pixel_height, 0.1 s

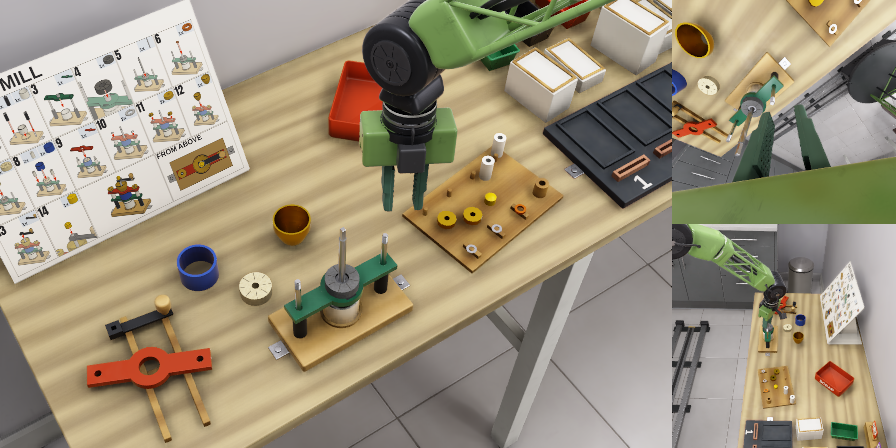R 93 905 721, 0 99 -16, 100 1 7, 27. Base. Camera 1099, 1 79 61, 100 -1 0

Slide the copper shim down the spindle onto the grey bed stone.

R429200173493491498500 B500500500
